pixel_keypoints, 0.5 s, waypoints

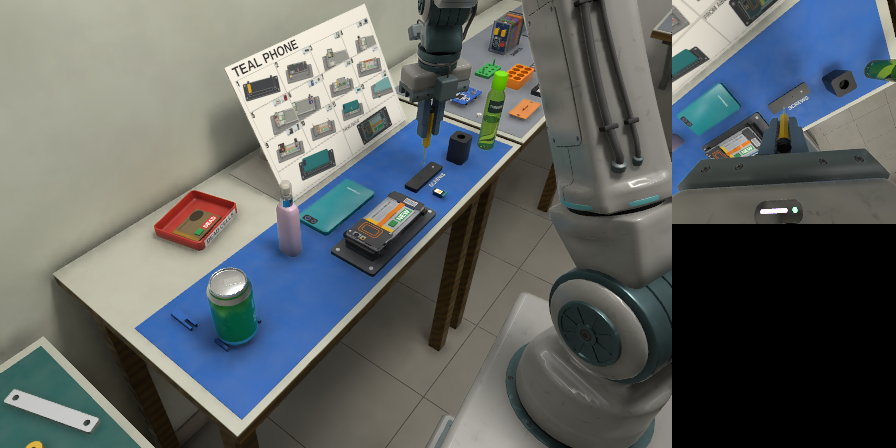R 166 -172 943, 0 75 66, 92 -26 30, 14. Base. Camera 1359, 0 -75 -67

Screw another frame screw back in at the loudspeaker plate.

R589258460581360461583352467 B500500500
